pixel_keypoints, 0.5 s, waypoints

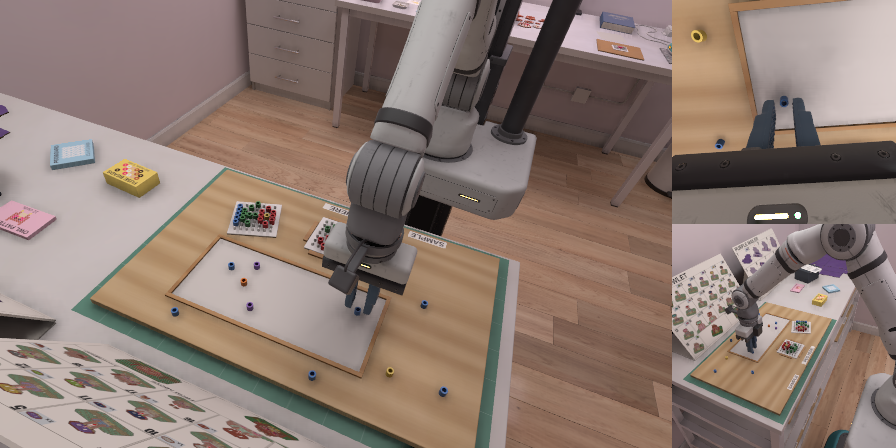R 35 112 587, -8 72 69, -93 -31 21, 18. Camera 528, 8 -72 -69

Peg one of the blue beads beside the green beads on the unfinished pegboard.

R533540517531626517513617513
